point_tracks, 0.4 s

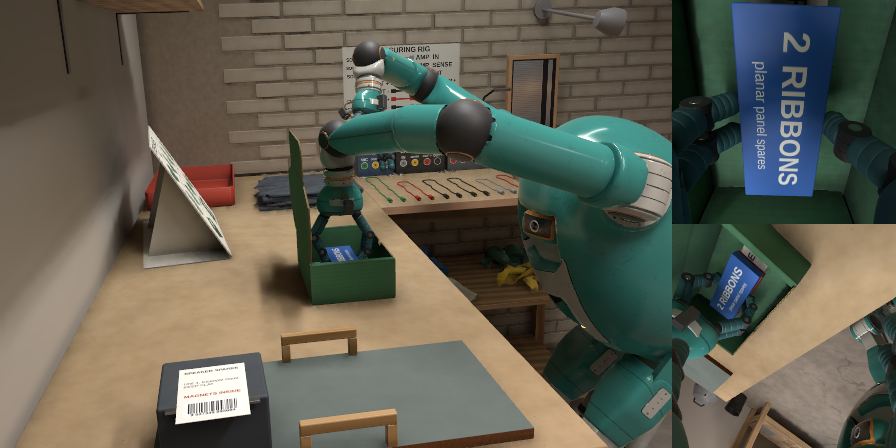R 70 -147 1410, -2 98 -18, 63 16 76, 126, tips 0 -75 145, 12 74 147, -12 74 147. L 12 63 1288, 4 96 27, -99 8 -15, 51, tips 0 33 146, 12 -36 146, -12 -35 146. Base. Camera 455, -3 -96 -27
0: (367.4, 103.7, 1.433)
1: (346.2, 147.6, 1.355)
2: (385.9, 163.4, 1.466)
3: (0.000, -0.075, 0.145)
4: (0.012, 0.074, 0.147)
5: (-0.012, 0.074, 0.147)
10: (338.7, 196.1, 1.256)
11: (323.1, 256.2, 1.282)
12: (358.3, 253.2, 1.293)
13: (0.000, 0.033, 0.146)
14: (0.012, -0.036, 0.146)
15: (-0.012, -0.035, 0.146)
base: (0.000, 0.000, 0.000)

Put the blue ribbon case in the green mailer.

0: (367.4, 103.7, 1.433)
1: (346.2, 147.7, 1.355)
2: (385.9, 163.4, 1.466)
4: (0.012, 0.073, 0.147)
5: (-0.012, 0.073, 0.147)
10: (338.6, 196.6, 1.256)
11: (319.8, 257.0, 1.282)
12: (361.5, 253.4, 1.294)
13: (0.000, 0.043, 0.146)
14: (0.012, -0.043, 0.146)
15: (-0.012, -0.042, 0.146)
